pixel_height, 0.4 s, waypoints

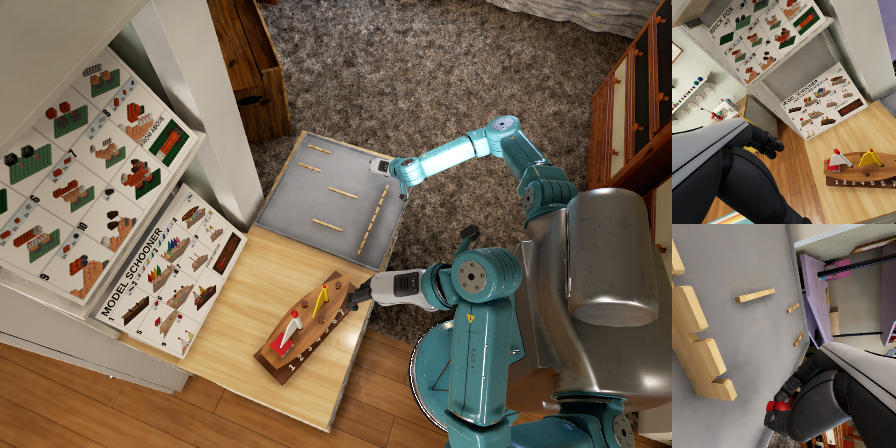R 162 1217 864, 19 81 55, -94 0 33, 3, tips 15 34 124, 16 59 125, 7 44 67. L 90 702 218, 0 100 0, 100 0 -7, 96, tips 15 12 123, 21 -106 124, 4 -106 125. Base. Camera 1273, 0 88 47, 100 0 0

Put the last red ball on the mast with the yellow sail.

R375179106499472500497t501508498i501493499m500500498 L388302571
